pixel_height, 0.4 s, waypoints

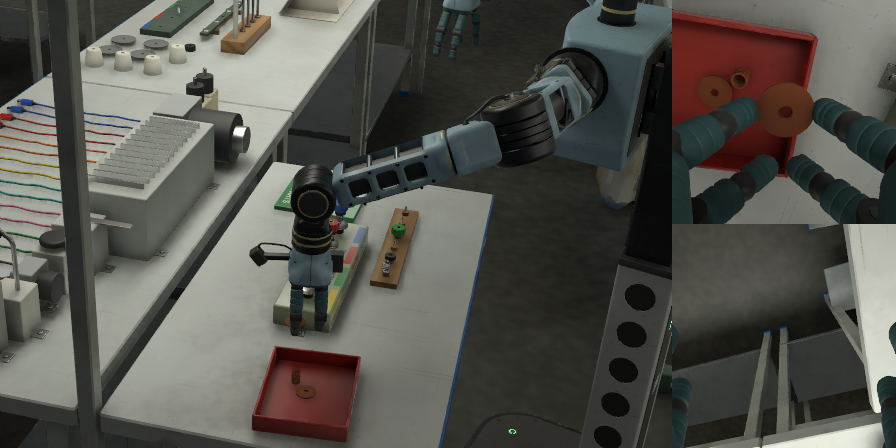R 303 696 2148, 0 100 0, -48 0 -88, 112, tips 19 -66 131, 19 66 131, -19 66 131, -19 -66 131. L 6 884 1328, 0 100 1, -2 -1 100, 27, tips 18 22 131, 19 -21 131, -19 -11 128, -19 9 129. Base. Camera 981, 3 47 88, 100 -6 0

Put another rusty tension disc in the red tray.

R456044285 L295372057499489501485t500495498i500510497m500500500r500500500 B500500500
